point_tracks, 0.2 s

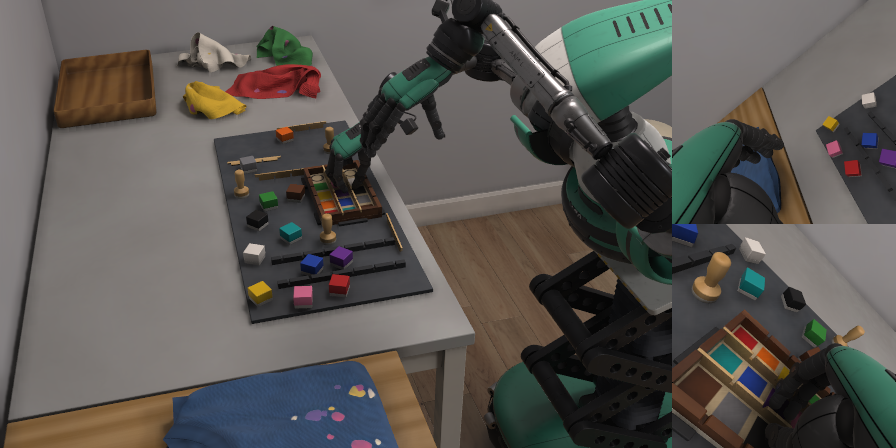R 28 -83 1687, -3 82 57, -94 17 -29, 11, tips 15 33 124, 23 60 125, 3 59 125, -10 42 57, -22 41 52. L 106 -135 1252, 4 82 56, 97 -17 17, 96, tips 15 12 123, 21 -106 124, 4 -106 125, -13 -107 122, -28 -104 102. Base. Camera 1721, -4 -82 -56
0: (350.8, 133.2, 1.618)
1: (355.2, 182.4, 1.692)
2: (341.5, 184.6, 1.683)
3: (0.015, 0.033, 0.124)
4: (0.023, 0.060, 0.125)
5: (0.003, 0.059, 0.125)
6: (-0.010, 0.042, 0.057)
7: (-0.022, 0.041, 0.052)
10: (403.4, 65.1, 1.185)
11: (437.9, 131.4, 1.262)
12: (367.1, 142.3, 1.242)
13: (0.015, 0.012, 0.123)
14: (0.021, -0.106, 0.124)
15: (0.004, -0.106, 0.125)
16: (-0.013, -0.107, 0.122)
17: (-0.028, -0.104, 0.102)
base: (0.000, 0.000, 0.000)

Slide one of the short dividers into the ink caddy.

0: (350.7, 133.0, 1.618)
1: (355.7, 182.1, 1.692)
2: (340.8, 184.5, 1.682)
3: (0.015, 0.032, 0.124)
4: (0.024, 0.061, 0.125)
5: (0.005, 0.061, 0.125)
6: (-0.010, 0.041, 0.061)
7: (-0.021, 0.038, 0.056)
10: (403.3, 65.2, 1.185)
11: (437.8, 131.5, 1.262)
12: (367.0, 142.4, 1.242)
